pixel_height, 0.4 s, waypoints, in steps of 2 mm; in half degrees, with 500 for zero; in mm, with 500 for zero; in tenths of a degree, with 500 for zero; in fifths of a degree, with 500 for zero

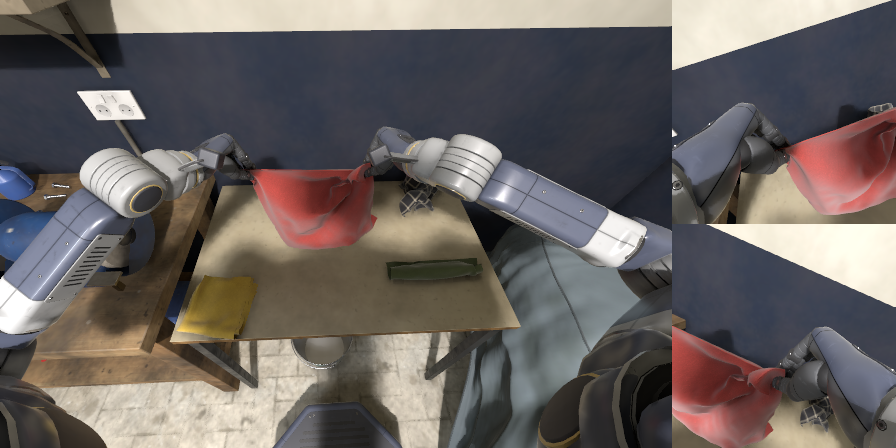R 68 352 449, -36 87 34, -8 -39 92, 0, tips 15 37 125, 20 51 126, 5 51 126, -12 47 122, -28 49 109. L -172 355 434, 41 84 35, 4 37 -93, 0, tips 8 -43 124, 18 -50 125, 4 -53 126, -13 -47 121, -28 -49 109. Base. Head -3 50. Camera 1505, 0 77 64, 100 0 0

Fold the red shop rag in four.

R368167576498503500500t502525490i499485494m500493496r500500500l501501500 L251171576502499501500t510479491i501514495m500508496r500499500l500500500 B500500500
